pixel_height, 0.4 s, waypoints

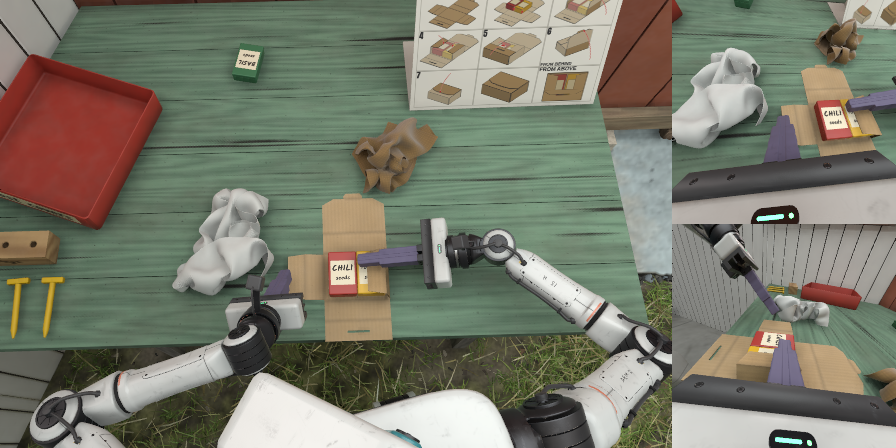R 53 1100 339, -96 28 -1, -1 2 100, 0. L -104 1089 300, 14 75 65, 98 -20 3, 0. Base. Camera 1144, 0 94 35, 100 0 0

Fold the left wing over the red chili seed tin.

R363260037500500497500 L280281020500500516500 B500500500
